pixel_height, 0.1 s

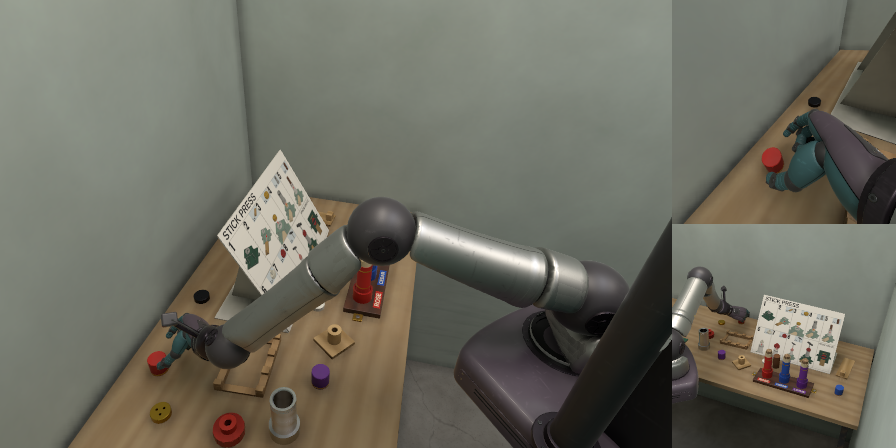R -328 767 600, -69 72 -6, -8 0 100, 42, tips 15 7 124, 15 86 126, 6 43 74, -10 41 66, -21 40 60. Base. Camera 834, 2 58 81, 100 -4 0

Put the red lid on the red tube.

R165349063500500500496t500504500i500496500m500500500r500500499l500500500 B500500500
